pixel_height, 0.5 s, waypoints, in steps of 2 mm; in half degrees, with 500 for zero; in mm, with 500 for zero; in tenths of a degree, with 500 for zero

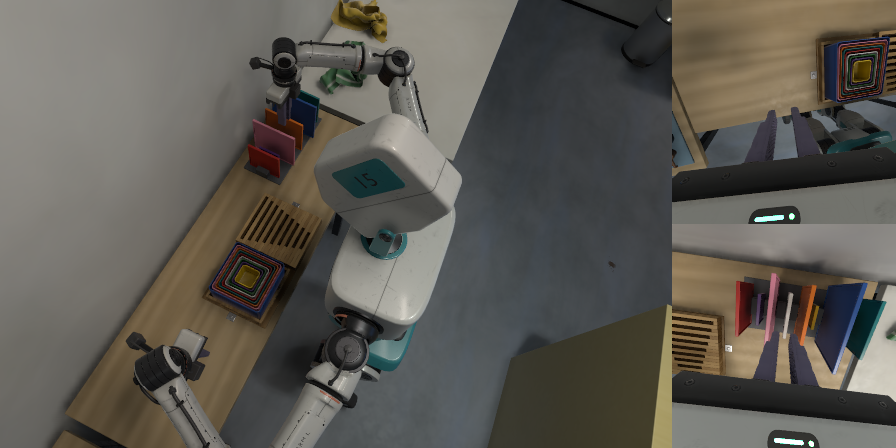R -49 1121 889, 0 100 -1, 43 1 90, 16. L -206 1084 155, 8 98 19, 38 -21 90, 24. Base. Camera 2172, 9 90 43, 99 -10 0

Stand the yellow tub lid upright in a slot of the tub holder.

R288097531501501500500 L199359544
